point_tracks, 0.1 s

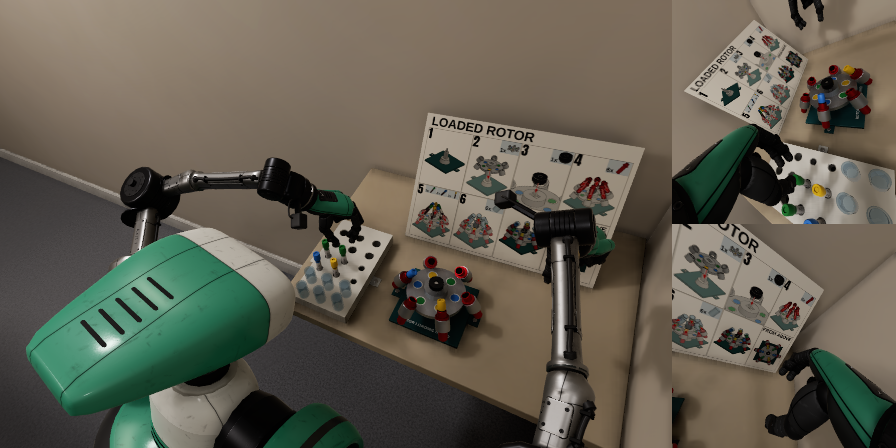R 400 72 766, 13 67 73, 76 -54 36, 59, tips 15 10 124, 24 83 126, 6 84 125, -10 40 66, -21 39 59. L 15 30 941, 14 69 71, -95 30 -11, 19, tips 14 -30 124, 24 -64 126, 6 -64 125, -10 -40 66, -22 -39 59. Base. Camera 806, -12 -67 -73
0: (579.8, 217.7, 0.678)
1: (547.7, 276.6, 0.751)
2: (572.8, 251.1, 0.780)
3: (0.015, 0.010, 0.124)
4: (0.024, 0.083, 0.126)
5: (0.006, 0.084, 0.125)
6: (-0.010, 0.040, 0.066)
7: (-0.021, 0.039, 0.059)
10: (334.3, 196.4, 0.855)
11: (333.6, 239.4, 0.938)
12: (350.3, 234.1, 0.943)
13: (0.014, -0.030, 0.124)
14: (0.024, -0.064, 0.126)
15: (0.006, -0.064, 0.125)
16: (-0.010, -0.040, 0.066)
17: (-0.022, -0.039, 0.059)
base: (0.000, 0.000, 0.000)

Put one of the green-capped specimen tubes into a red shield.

0: (579.9, 217.8, 0.678)
1: (547.8, 276.8, 0.751)
2: (573.0, 251.2, 0.780)
5: (0.006, 0.083, 0.126)
10: (332.5, 201.3, 0.869)
11: (331.0, 242.1, 0.955)
12: (347.7, 236.8, 0.960)
13: (0.015, -0.031, 0.124)
14: (0.023, -0.064, 0.126)
17: (-0.021, -0.039, 0.059)
